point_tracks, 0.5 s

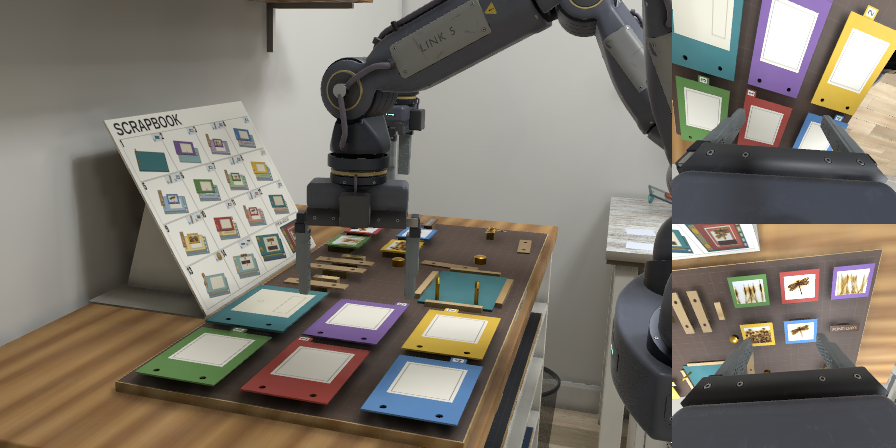R 109 -94 1436, -2 98 22, 33 -20 92, 92. L 24 70 920, -1 98 22, 99 4 -12, 110. Base. Camera 374, 1 -97 -22
0: (397.9, 103.5, 1.410)
1: (387.3, 175.3, 1.385)
2: (403.5, 166.4, 1.488)
10: (357.5, 181.1, 0.893)
11: (412.5, 286.5, 0.912)
12: (300.2, 281.4, 0.927)
base: (0.000, 0.000, 0.000)

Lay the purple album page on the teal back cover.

0: (386.4, 123.2, 1.533)
1: (376.6, 189.6, 1.508)
2: (392.3, 180.4, 1.611)
10: (343.0, 209.9, 0.931)
11: (393.6, 314.4, 0.938)
12: (290.7, 301.4, 0.978)
